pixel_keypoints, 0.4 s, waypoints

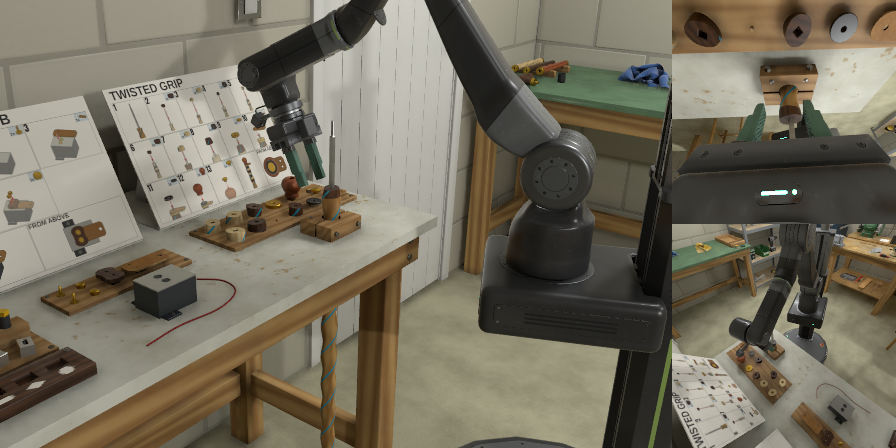R -51 -95 1541, 34 93 13, 56 -30 77, 50. Base. Camera 600, 2 -93 -37

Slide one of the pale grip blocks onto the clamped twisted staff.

R431339502433430501458422491 B500500500
